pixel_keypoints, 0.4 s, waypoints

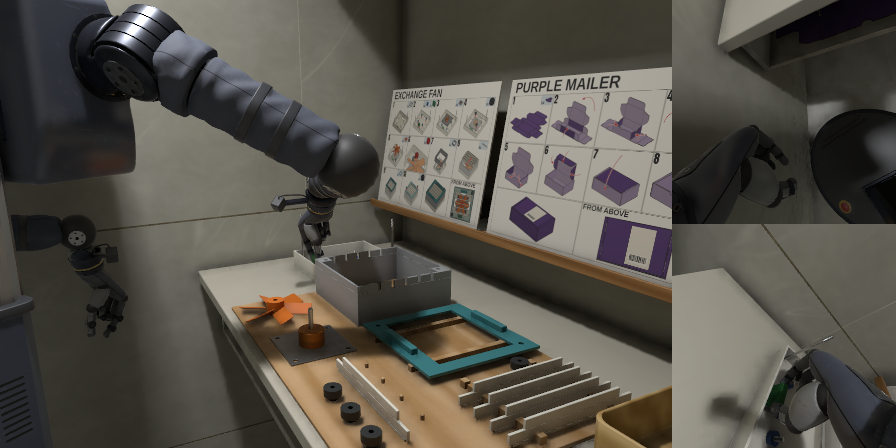R -47 78 1230, 18 94 28, -41 -19 89, 13, tips 15 28 124, 15 68 125, 6 45 63, -10 43 56, -22 42 51. L -505 229 1116, -23 97 -11, -49 -21 -85, 10, tips 15 -29 125, 15 -64 125, 6 -44 74, -10 -40 66, -22 -39 60. Base. Camera 1189, -3 -98 -22

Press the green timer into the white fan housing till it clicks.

R469480501481553506478550496t507549471i510451469m500500500r500500500l501499501 L280576500260657502270658497t500500500i499499500m500500499r500500500l500500500 B500500500
